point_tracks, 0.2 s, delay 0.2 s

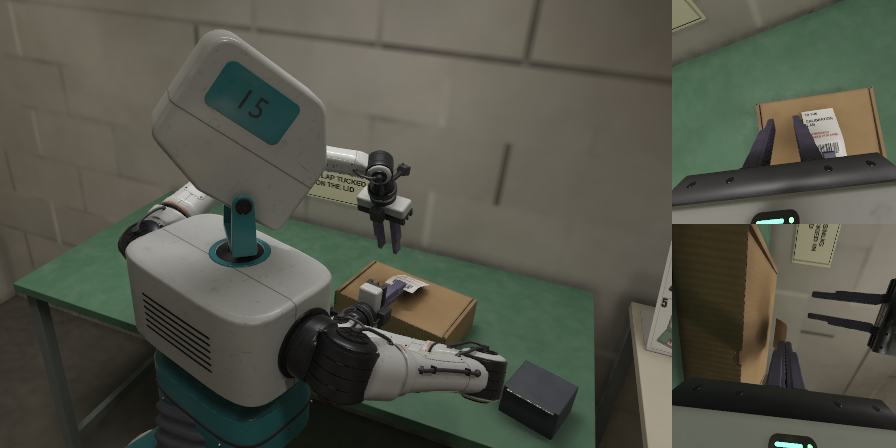R 156 154 1361, 56 -29 78, 10 -91 -41, 0. L 137 55 1435, 15 71 69, 82 30 -48, 33. Camera 901, 5 -88 -47
0: (373.9, 305.5, 1.268)
1: (397.9, 289.3, 1.365)
2: (399.1, 282.2, 1.357)
10: (384.0, 210.6, 1.352)
11: (397.0, 247.4, 1.422)
12: (379.2, 240.9, 1.448)

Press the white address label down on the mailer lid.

0: (373.6, 309.4, 1.273)
1: (397.4, 293.4, 1.371)
2: (398.7, 285.7, 1.362)
10: (393.3, 218.3, 1.351)
11: (405.8, 254.7, 1.421)
12: (387.9, 248.1, 1.447)
